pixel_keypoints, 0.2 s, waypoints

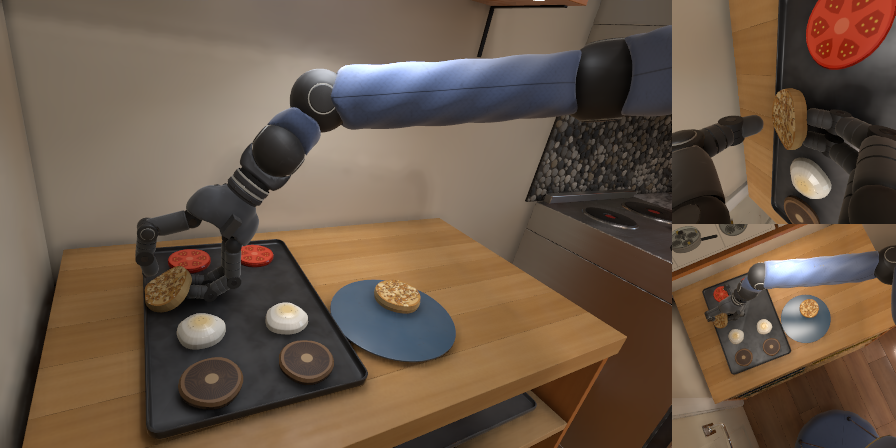R -257 89 600, -65 75 8, 64 49 59, 48, tips 0 -37 162, 15 33 160, -15 33 160. Base. Camera 1282, 14 -90 -41

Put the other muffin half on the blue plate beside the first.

R386498506309561489348596494t500498503i500499500m500499500 B500500500
